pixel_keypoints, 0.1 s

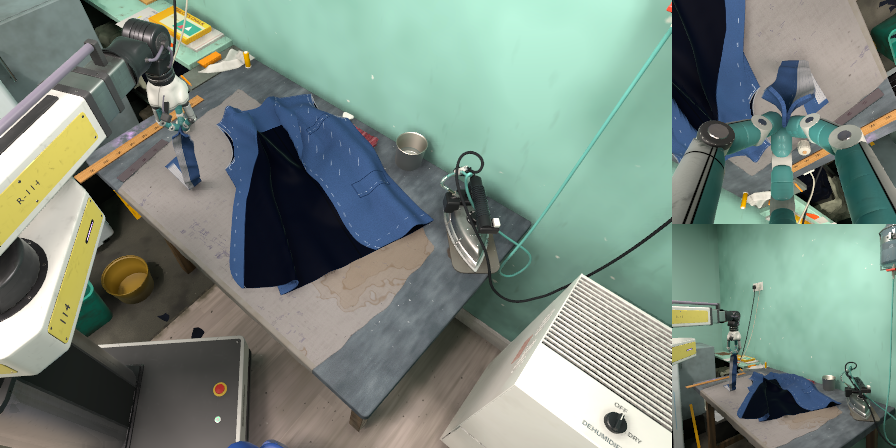R -392 -249 1091, -3 51 86, -94 -30 15, 0, tips 0 -10 146, 5 6 145, -5 0 142. Camera 1840, 1 -56 -83

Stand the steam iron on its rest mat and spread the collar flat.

R338304490357363488347361488t500507497i493493494m505500498
